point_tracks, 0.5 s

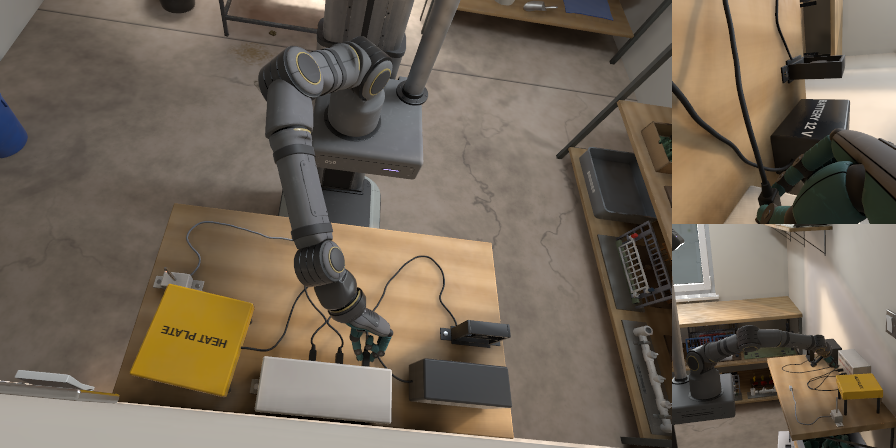R 55 237 678, -13 90 41, 99 11 7, 2, tips 14 29 104, 15 48 106, 6 38 53. Base. Camera 751, 11 -45 -89
0: (377.6, 300.6, 0.629)
1: (359.8, 354.8, 0.677)
2: (371.8, 355.9, 0.679)
3: (0.014, 0.029, 0.104)
4: (0.015, 0.048, 0.106)
5: (0.006, 0.038, 0.053)
base: (0.000, 0.000, 0.000)

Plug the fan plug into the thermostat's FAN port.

0: (376.1, 306.1, 0.623)
1: (358.7, 360.4, 0.672)
2: (369.8, 361.4, 0.673)
3: (0.016, 0.056, 0.091)
4: (0.020, 0.019, 0.090)
5: (0.006, 0.038, 0.052)
